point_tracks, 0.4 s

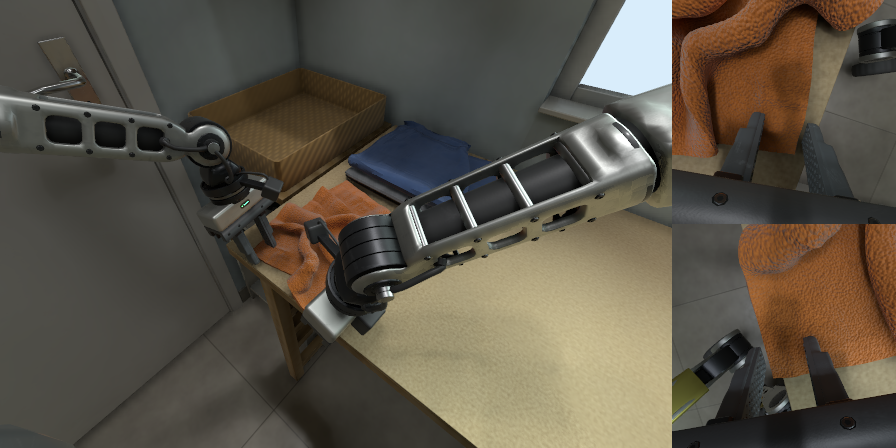R -5 141 456, -20 54 82, 67 -54 52, 34. L -134 45 550, 23 76 61, -56 62 -55, 34. Base. Head 14 46. Camera 444, 0 -69 -72
0: (351.1, 288.7, 0.358)
1: (319.0, 331.5, 0.442)
2: (343.6, 305.9, 0.470)
10: (230.8, 193.2, 0.477)
11: (249.4, 258.2, 0.535)
12: (270.4, 238.1, 0.565)
base: (0.000, 0.000, 0.000)
head: (0.243, 0.804)

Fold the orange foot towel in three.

0: (353.7, 286.8, 0.361)
1: (325.0, 326.7, 0.449)
2: (344.1, 306.7, 0.471)
10: (233.8, 192.1, 0.482)
11: (254.1, 254.5, 0.543)
12: (270.5, 238.8, 0.567)
head: (0.245, 0.803)
